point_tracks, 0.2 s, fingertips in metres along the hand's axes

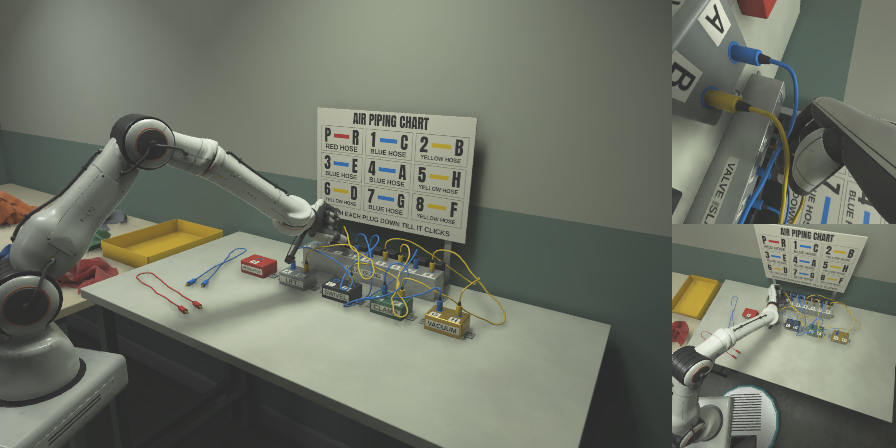R 29 46 1496, 80 33 50, -42 -28 86, 0, tips 26 52 155, 26 79 157, 10 65 89, -14 62 79, -31 59 72. Base. Camera 596, 1 -95 -30
0: (311.9, 225.1, 1.436)
1: (346.0, 239.2, 1.487)
2: (343.1, 237.1, 1.504)
3 thumb: (0.026, 0.052, 0.155)
4 index: (0.026, 0.079, 0.157)
5 middle: (0.010, 0.065, 0.089)
6 ring: (-0.014, 0.062, 0.079)
7 little: (-0.031, 0.059, 0.072)
base: (0.000, 0.000, 0.000)

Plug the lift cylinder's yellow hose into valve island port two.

0: (312.0, 227.2, 1.438)
1: (346.1, 241.2, 1.489)
2: (343.1, 239.2, 1.506)
3 thumb: (0.027, 0.058, 0.152)
4 index: (0.027, 0.072, 0.153)
6 ring: (-0.015, 0.062, 0.079)
7 little: (-0.030, 0.059, 0.073)
